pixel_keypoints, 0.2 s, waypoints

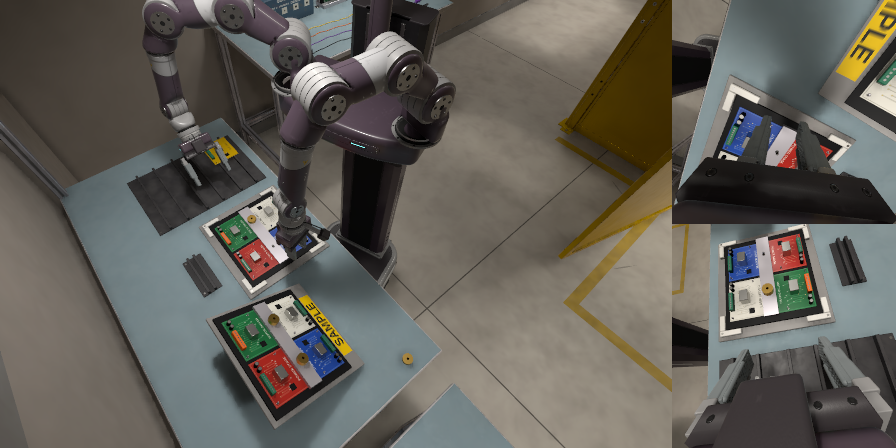R -392 -158 1155, 39 84 37, -78 51 -37, 94. L -112 72 1035, -2 56 83, -54 69 -48, 36. Base. Camera 1835, 1 -56 -83

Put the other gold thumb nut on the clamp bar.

R357372500392413500360437500 L472520479470567479478542482 B500500500
